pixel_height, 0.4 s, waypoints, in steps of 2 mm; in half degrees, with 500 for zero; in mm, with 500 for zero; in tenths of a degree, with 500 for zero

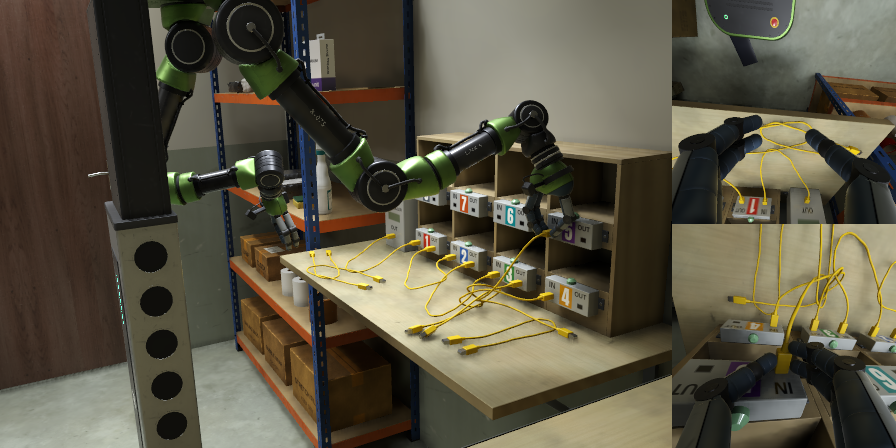R 439 331 1240, 2 98 19, -63 -14 76, 12, tips 0 -16 143, 12 13 146, -12 13 146. L -155 424 1595, 25 96 12, -42 0 91, 46, tips 0 32 145, 12 -32 146, -12 -31 146. Base. Camera 1402, -1 23 97, 100 5 0

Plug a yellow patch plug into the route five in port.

R540222544504507485584t500454500i500540500m500541500 L287240489500500500501t500501500m500500500 B500500500
